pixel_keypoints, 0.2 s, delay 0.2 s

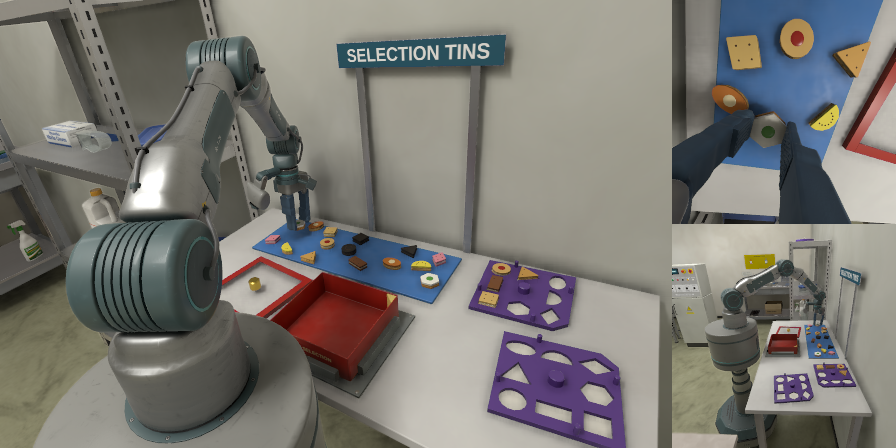R -123 3 1189, 6 90 42, -62 37 -69, 38. Base. Camera 611, -11 -87 -48

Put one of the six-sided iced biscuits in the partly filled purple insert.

R479450447488506447476516452 B500500500
